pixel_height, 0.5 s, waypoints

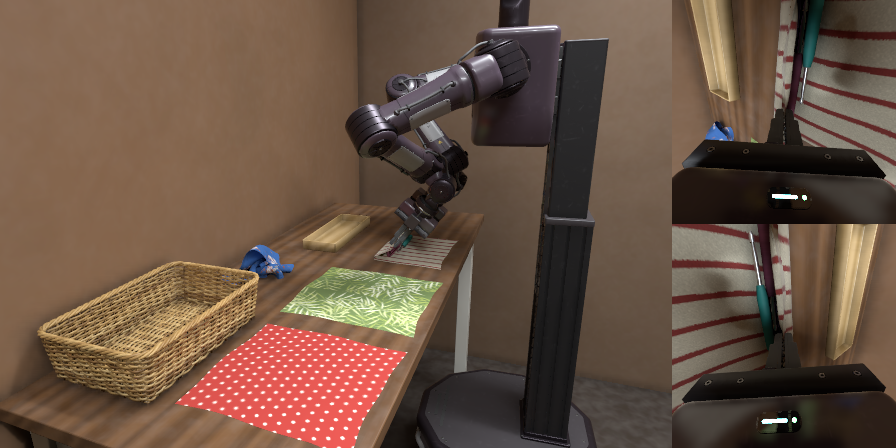R 211 447 1432, -57 79 24, -73 -62 31, 2. L 156 446 1302, -57 79 24, 72 62 -31, 2. Base. Camera 489, -1 29 96, 100 3 0

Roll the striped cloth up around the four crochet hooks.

R408228041502501503501 L396242041502500503501 B500500500
